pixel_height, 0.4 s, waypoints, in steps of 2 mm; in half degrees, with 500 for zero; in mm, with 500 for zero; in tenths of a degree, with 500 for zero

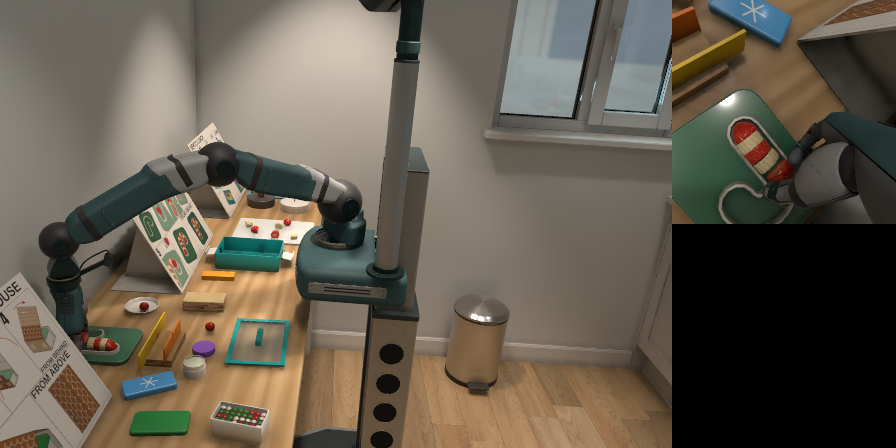R -515 713 1110, -8 80 60, 10 60 -79, 4, tips 17 41 125, 16 76 108, 6 44 74. Base. Camera 1621, 2 36 93, 100 -6 0

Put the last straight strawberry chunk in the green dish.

R084336448500501500496t500507498i500497500m500500500 B500500500
